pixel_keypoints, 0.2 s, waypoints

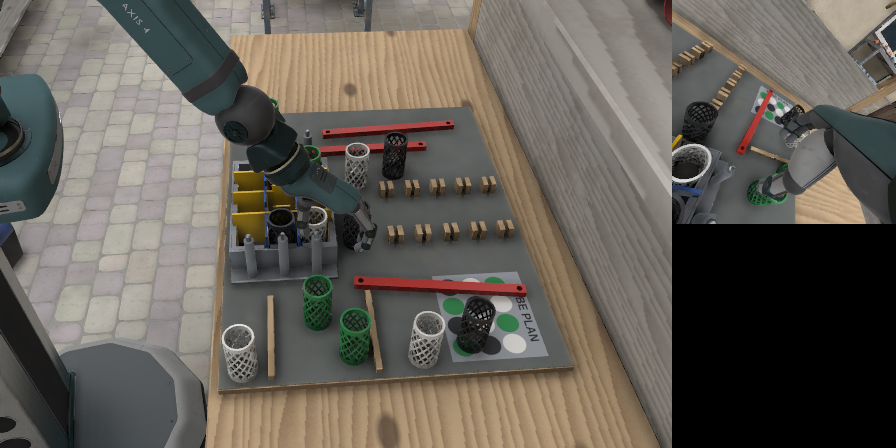R -5 17 938, -1 69 72, 97 19 -16, 70, tips 16 4 124, 24 89 126, 6 89 126. Base. Camera 843, 2 -70 -71

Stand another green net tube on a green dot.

R508464457476544463538568457t500500500i500501500m500500500 B500500500
